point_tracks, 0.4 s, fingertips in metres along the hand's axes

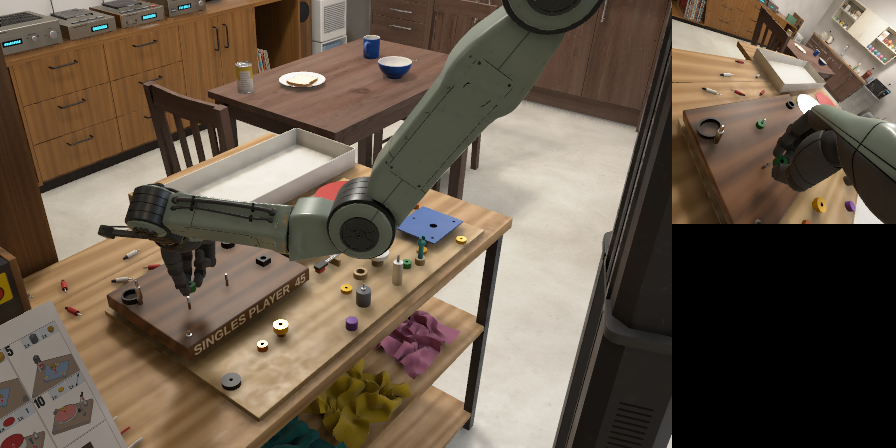R -285 113 1255, 1 86 51, 21 -50 84, 10, tips 20 40 149, 31 68 150, 8 70 150, -13 51 68. Base. Camera 869, 0 -86 -52
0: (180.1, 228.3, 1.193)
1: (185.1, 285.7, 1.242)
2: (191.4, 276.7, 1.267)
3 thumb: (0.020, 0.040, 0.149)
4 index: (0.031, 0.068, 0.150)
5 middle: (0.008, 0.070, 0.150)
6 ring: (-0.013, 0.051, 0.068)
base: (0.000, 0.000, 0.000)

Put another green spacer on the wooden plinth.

0: (177.2, 227.4, 1.196)
1: (183.1, 283.0, 1.250)
2: (186.8, 276.8, 1.267)
3 thumb: (0.022, 0.059, 0.142)
4 index: (0.029, 0.058, 0.147)
5 middle: (0.008, 0.061, 0.146)
6 ring: (-0.013, 0.052, 0.068)
